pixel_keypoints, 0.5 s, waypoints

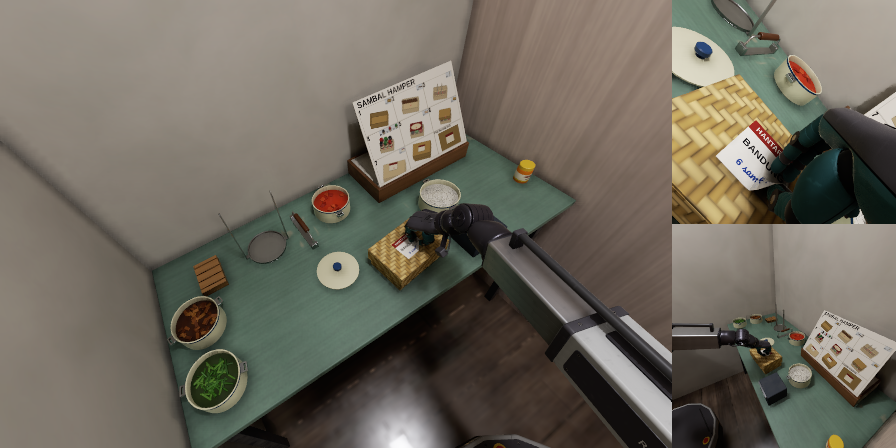R 241 48 896, 13 53 84, -74 -51 44, 11, tips 15 37 120, 23 63 122, 6 63 122, -8 29 70, -17 30 62. Base. Camera 847, -11 -62 -77

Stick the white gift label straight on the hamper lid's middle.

R582490507584529504572518509t500494502i501500501m500500501r500502508l499502509 B500500500
